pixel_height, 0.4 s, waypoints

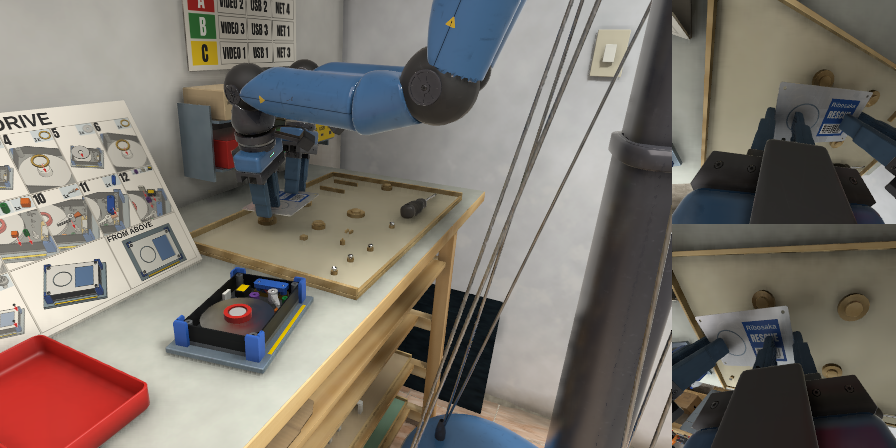R -81 283 947, -8 97 -23, 32 24 92, 26. L -122 283 829, 8 97 23, 32 -24 91, 26. Base. Camera 360, 1 36 93, 100 -2 0

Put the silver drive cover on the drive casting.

R286198078498499501498 L258217077501499500498
